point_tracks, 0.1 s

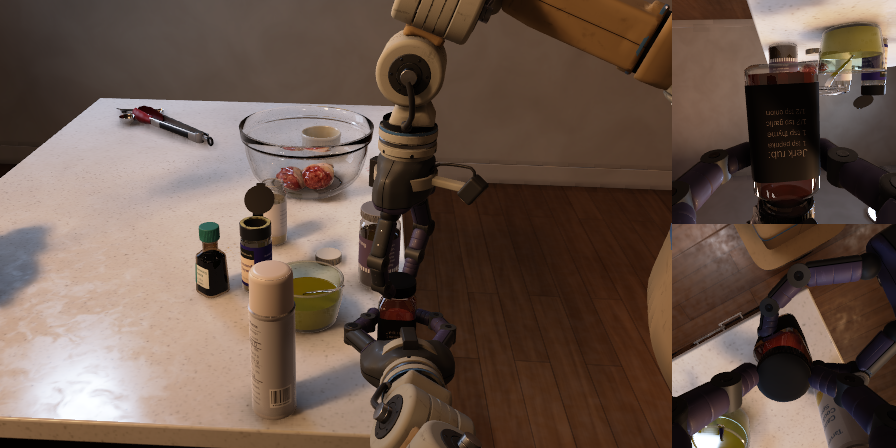R 70 60 815, -2 90 43, -55 35 -75, 32, tips 0 -24 145, 0 24 146. L 70 106 834, -1 -29 96, -100 -1 -1, 35, tips 0 26 146, 0 -25 145. Camera 581, 1 -90 -43
0: (404.5, 176.2, 0.764)
1: (409.5, 267.6, 0.835)
2: (386.7, 286.4, 0.796)
3: (0.000, -0.024, 0.145)
4: (0.000, 0.024, 0.146)
10: (407.1, 367.5, 0.719)
11: (372.4, 316.4, 0.834)
12: (420.6, 316.7, 0.834)
13: (0.000, 0.026, 0.146)
14: (0.000, -0.025, 0.145)

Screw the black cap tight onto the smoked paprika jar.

0: (403.7, 177.2, 0.764)
1: (406.6, 271.0, 0.830)
2: (389.2, 284.3, 0.803)
3: (0.000, 0.006, 0.130)
4: (0.000, -0.021, 0.120)
10: (408.0, 367.4, 0.719)
11: (378.5, 316.4, 0.833)
12: (413.6, 316.3, 0.834)
13: (0.000, -0.008, 0.129)
14: (0.000, 0.019, 0.122)
